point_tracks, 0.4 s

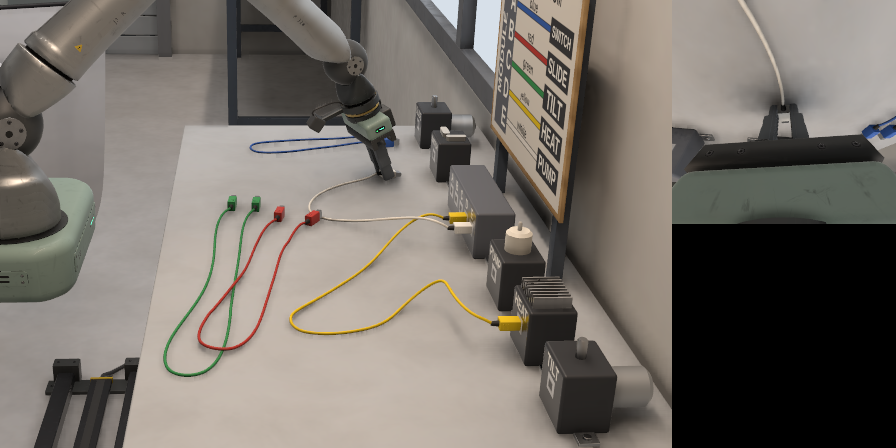R 88 -97 1866, 32 80 50, -40 -37 84, 16. Base. Camera 643, 3 -92 -39
0: (363.0, 112.6, 1.805)
1: (387.7, 172.5, 1.851)
2: (379.0, 166.1, 1.881)
base: (0.000, 0.000, 0.000)

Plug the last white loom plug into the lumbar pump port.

0: (364.4, 97.5, 1.777)
1: (387.9, 157.2, 1.828)
2: (383.0, 153.7, 1.845)
